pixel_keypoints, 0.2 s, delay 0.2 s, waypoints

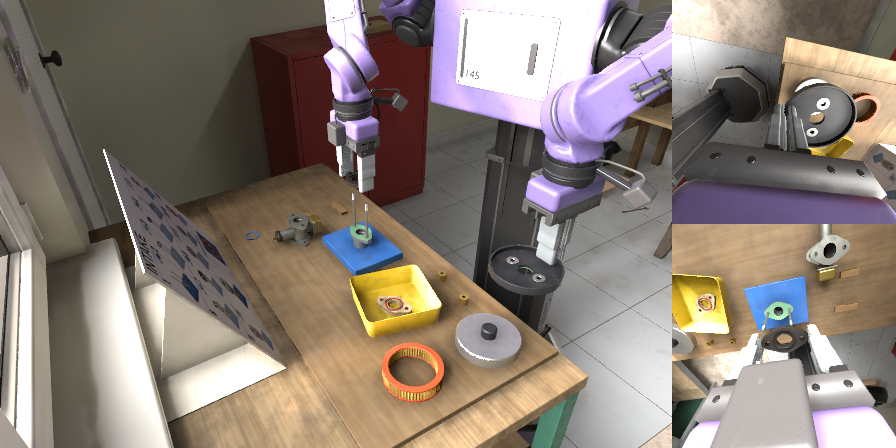R 38 -90 905, 6 83 55, -47 -46 75, 65. L 309 40 688, 6 83 55, -88 31 -37, 4. Base. Camera 606, -6 -83 -55

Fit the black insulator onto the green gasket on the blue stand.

R518355501532456504511433496 L728430502707543503716535500 B500500500
